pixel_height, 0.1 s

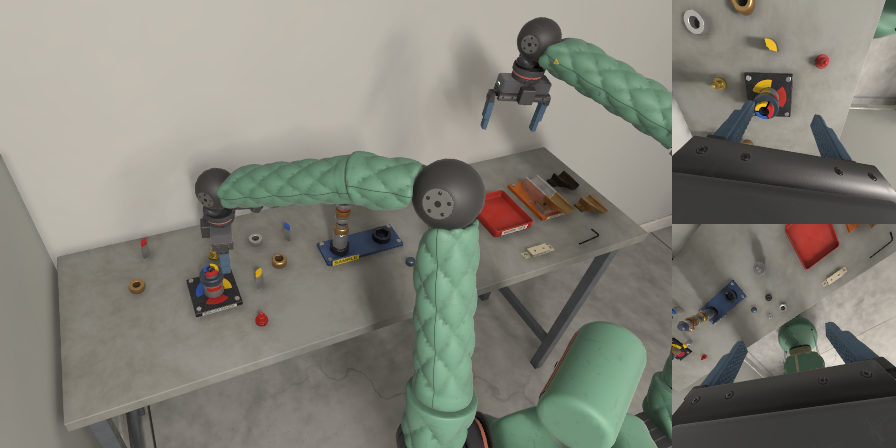R 459 620 1035, 0 100 0, 100 0 3, 110. L -209 895 821, 0 100 1, 20 1 -98, 80. Base. Camera 1078, 5 69 73, 100 -7 0

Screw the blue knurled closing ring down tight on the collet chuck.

R507123457500500500500 L226253185499500500500 B500500500
